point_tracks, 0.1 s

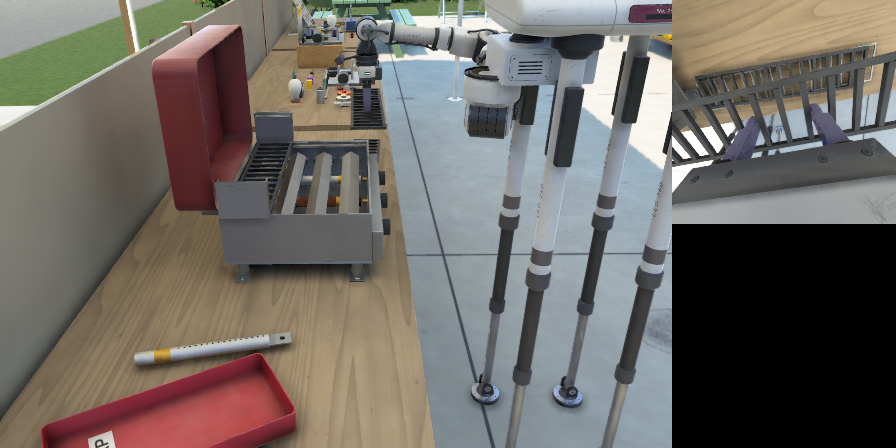R 95 -370 1773, 3 89 45, 3 -45 89, 70. Base. Camera 674, -3 -89 -45
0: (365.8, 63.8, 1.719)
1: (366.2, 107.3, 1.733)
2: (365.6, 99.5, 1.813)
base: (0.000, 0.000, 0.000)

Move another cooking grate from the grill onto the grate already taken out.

0: (368.8, 72.2, 1.765)
1: (369.0, 114.1, 1.784)
2: (368.6, 106.9, 1.855)
base: (0.000, 0.000, 0.001)
